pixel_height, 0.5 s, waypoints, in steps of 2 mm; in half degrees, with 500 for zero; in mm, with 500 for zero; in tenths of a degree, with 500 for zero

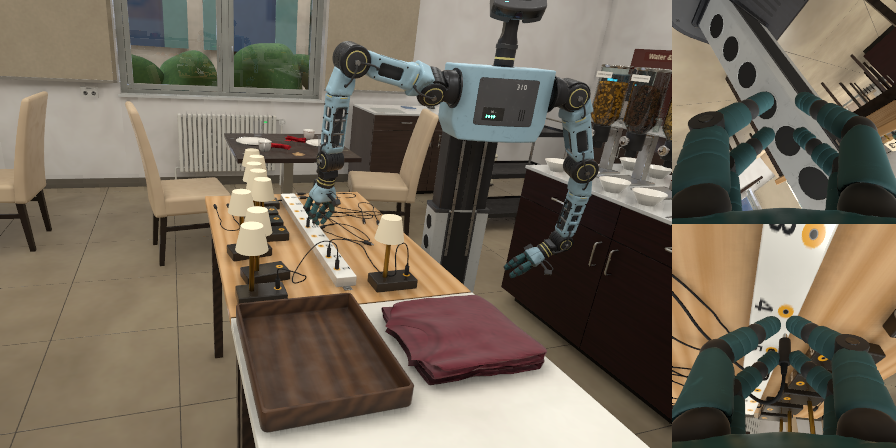R -24 563 1519, -14 96 23, -82 1 -57, 4, tips 18 -10 131, 19 10 131, -19 12 132, -19 -12 132. L 741 798 1699, -77 63 -1, -43 -53 -73, 17, tips 19 17 131, 19 -17 131, -19 -16 131, -19 17 131. Base. Camera 1465, 2 36 93, 100 -7 0

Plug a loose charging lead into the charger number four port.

R315219447510502506500t500500500i500500500m500482492r500518492 L509270334500500500501t500500499i500499499m500500500r500500500 B500500500
